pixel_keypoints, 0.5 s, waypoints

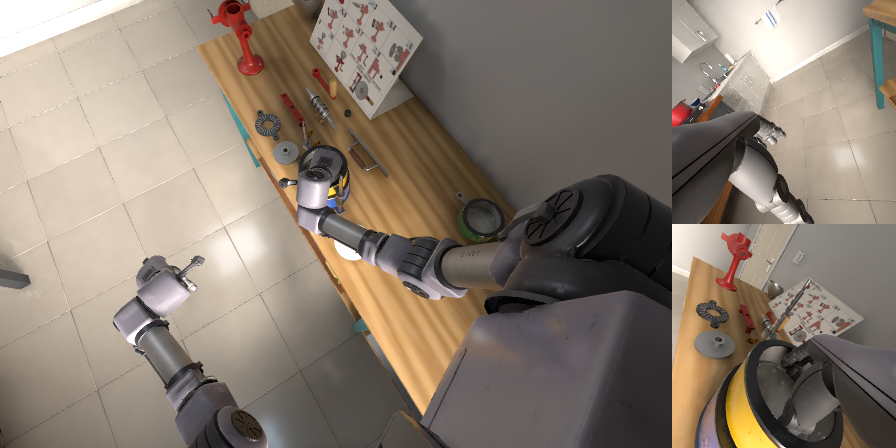R -41 -153 965, 2 17 99, 21 -96 16, 84, tips 9 -3 125, 25 98 127, 5 93 129, -11 40 66, -27 37 60. L -412 132 852, 0 33 94, 84 51 -18, 96, tips 15 12 123, 26 -105 124, 5 -106 125, -16 -106 122, -40 -102 103. Base. Camera 971, 0 -33 -94

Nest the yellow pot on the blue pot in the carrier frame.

R482399504481448503490394504t506501500i500500499m500504497r500500500l500500499 L316560500 B500500500
